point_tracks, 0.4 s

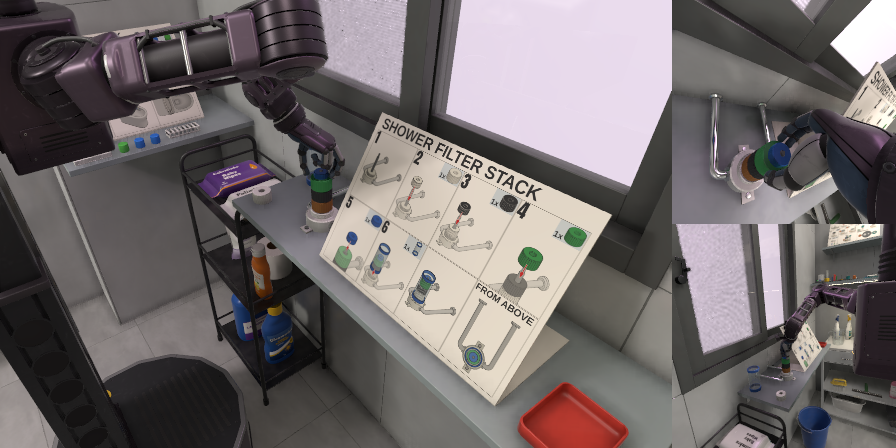R -33 -108 941, -1 81 59, 100 5 -6, 41, tips 13 13 105, 20 65 105, 5 66 105, -8 33 55, -18 33 50. Base. Camera 587, -1 -81 -58
0: (317.8, 114.4, 0.870)
1: (304.1, 169.4, 0.943)
2: (333.5, 170.7, 0.939)
3: (0.013, 0.013, 0.105)
4: (0.020, 0.065, 0.105)
5: (0.005, 0.066, 0.105)
6: (-0.008, 0.033, 0.055)
7: (-0.018, 0.033, 0.050)
base: (0.000, 0.000, 0.000)

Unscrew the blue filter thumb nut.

0: (318.2, 113.5, 0.869)
1: (310.9, 164.1, 0.958)
2: (329.1, 175.3, 0.919)
3: (0.012, 0.013, 0.105)
base: (0.000, 0.000, -0.001)
